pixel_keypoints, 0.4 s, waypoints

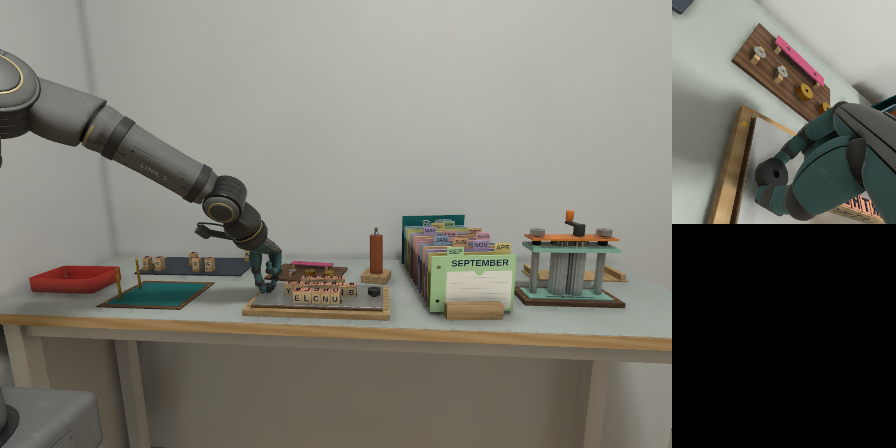R -139 124 742, 2 98 19, 51 -17 84, 11, tips 12 23 104, 13 56 105, 5 37 54. Base. Camera 292, -2 -98 -18

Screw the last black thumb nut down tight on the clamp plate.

R430503506428593502440584509t500499500i500502500m500500500 B500500500
